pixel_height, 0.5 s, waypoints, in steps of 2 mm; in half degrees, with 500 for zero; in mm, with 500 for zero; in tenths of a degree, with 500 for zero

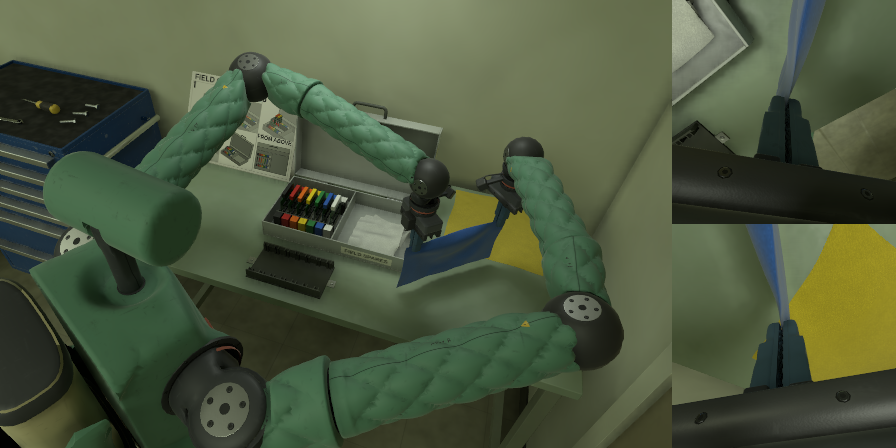R 460 814 903, 0 100 0, -39 0 92, 2. L 223 815 805, 0 100 0, 39 0 -92, 2. Base. Camera 1835, 2 68 73, 100 -3 0

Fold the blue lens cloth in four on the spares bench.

R497219511500498500498 L414244510500498500498 B500500500
